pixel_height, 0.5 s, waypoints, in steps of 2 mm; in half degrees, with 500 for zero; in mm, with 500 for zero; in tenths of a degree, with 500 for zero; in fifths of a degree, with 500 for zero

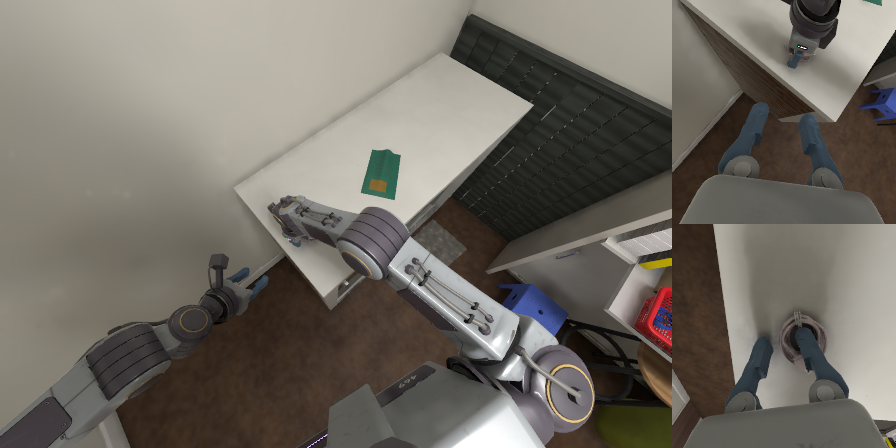R -114 661 241, 0 100 0, 41 0 91, 27. L -193 528 91, 25 76 59, 92 0 -38, 35. Base. Head -27 67. Camera 1596, 0 92 40, 100 0 0

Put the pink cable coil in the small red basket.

R299236467501501500473 L252277534 B500500500
